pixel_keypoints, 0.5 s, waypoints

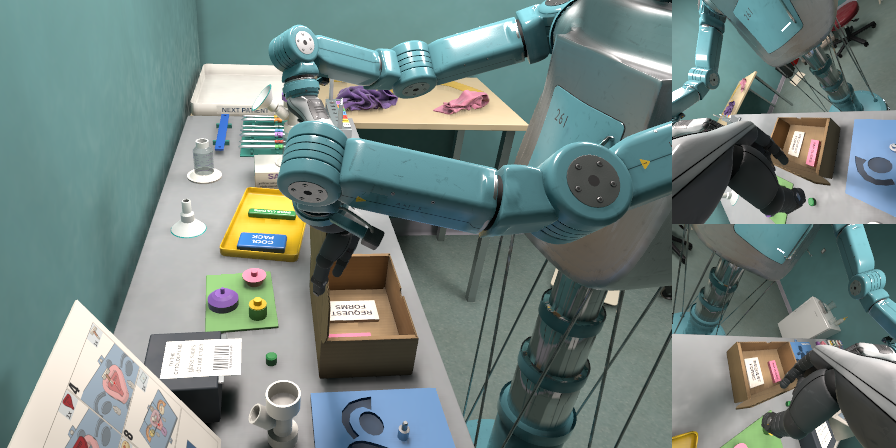R -43 -92 1012, -23 84 49, 62 51 -60, 25, tips 16 19 124, 15 75 126, 6 43 74. L -9 72 746, -23 85 48, -43 36 -83, 24, tips 15 -20 124, 15 -74 125, 6 -43 74. Base. Camera 684, 6 -85 -52

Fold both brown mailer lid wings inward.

R490368511471449510481464511t500500500i500500500m500501499 L512496543485617537498591541t500500500i500500500m500500500 B500500500
